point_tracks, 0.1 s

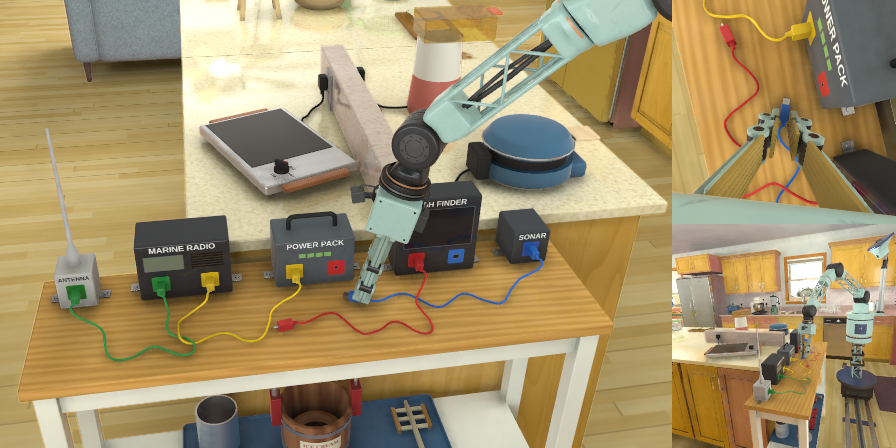R 56 124 1479, -26 79 55, 18 -52 84, 14. Base. Camera 916, 1 -85 -53
0: (382.1, 238.5, 1.413)
1: (362.4, 292.0, 1.465)
2: (365.0, 281.7, 1.493)
base: (0.000, 0.000, 0.000)

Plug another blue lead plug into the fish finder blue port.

0: (382.2, 237.1, 1.411)
1: (363.0, 288.7, 1.469)
2: (364.6, 282.6, 1.486)
